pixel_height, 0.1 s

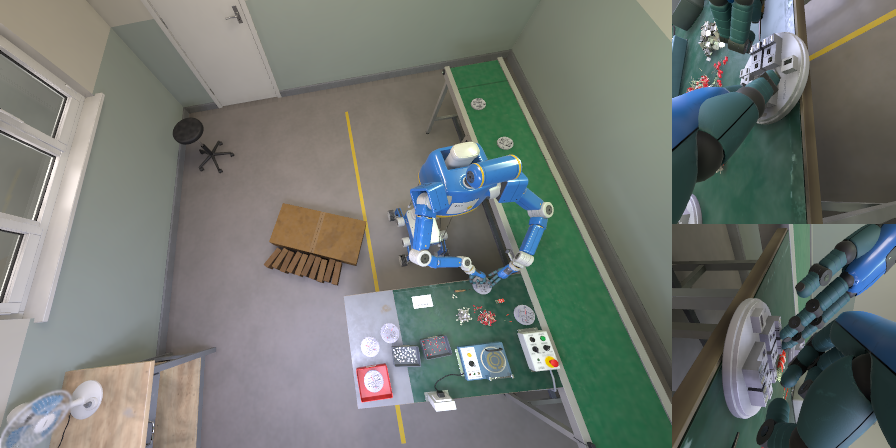R 772 1668 104, 9 70 -71, 99 -14 -2, 6, tips 17 32 106, 18 62 108, 6 44 74. L 933 1680 169, 26 96 -6, 73 -16 67, 31, tips 55 -104 74, 27 -145 95, 4 -154 102. Base. Camera 1709, -9 95 31, 100 9 0

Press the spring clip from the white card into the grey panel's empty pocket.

R477283051500500500525t498483503i497519502m500500500 L500273035503500498497t501500499i500500500m502505506 B500500500
